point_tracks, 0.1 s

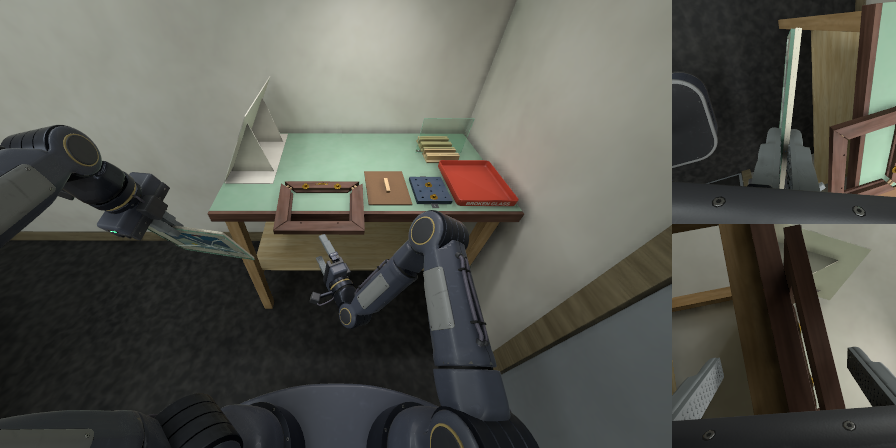R -46 83 792, -44 -72 54, 13 -64 -75, 110. L -343 9 524, 12 44 89, 18 -89 42, 6. Base. Head 0 46. Camera 1452, 0 -69 -72
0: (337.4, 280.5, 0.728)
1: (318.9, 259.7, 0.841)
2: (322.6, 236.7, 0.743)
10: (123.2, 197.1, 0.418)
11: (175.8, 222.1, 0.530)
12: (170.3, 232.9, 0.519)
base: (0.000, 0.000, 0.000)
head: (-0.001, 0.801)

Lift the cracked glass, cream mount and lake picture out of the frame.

0: (331.4, 280.0, 0.703)
1: (319.7, 258.8, 0.826)
2: (320.2, 234.0, 0.730)
10: (82.2, 195.0, 0.387)
11: (140.2, 230.6, 0.492)
12: (134.5, 239.3, 0.481)
head: (0.002, 0.800)
